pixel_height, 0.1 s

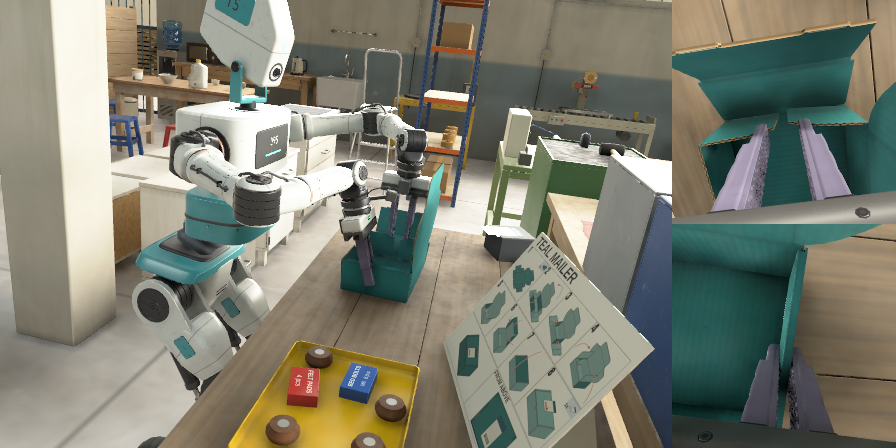R 132 538 1215, 28 96 -8, -30 1 -95, 10. L 222 495 1450, -2 100 1, 95 2 -31, 31. Base. Camera 579, 3 32 95, 100 -9 0

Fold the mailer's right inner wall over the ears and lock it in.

R369279038500500501499 L398226106496513498469 B500500500
